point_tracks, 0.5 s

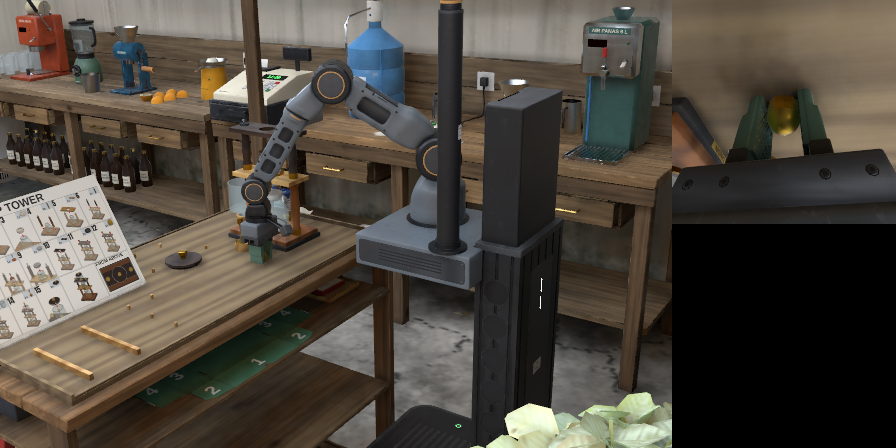R -197 84 2133, 3 94 35, -50 32 -81, 27. Base. Camera 833, -4 -94 -34
0: (257.4, 212.2, 2.091)
1: (265.4, 251.9, 2.152)
2: (255.3, 258.1, 2.114)
base: (0.000, 0.000, 0.000)

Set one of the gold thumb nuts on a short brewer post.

0: (255.4, 185.0, 2.066)
1: (260.6, 227.6, 2.115)
2: (256.2, 230.1, 2.099)
